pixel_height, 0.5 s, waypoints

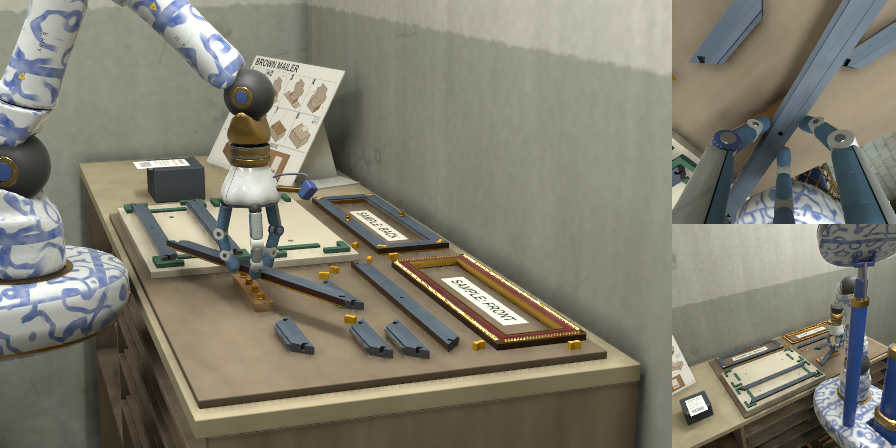R -128 471 1622, 0 100 -1, -73 -1 -69, 40, tips 0 -28 153, 24 14 152, -25 14 152. Base. Camera 554, 0 25 97, 100 0 0

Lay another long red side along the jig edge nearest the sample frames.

R279235083501404501485t500510497i498494499m502494499 B500500500
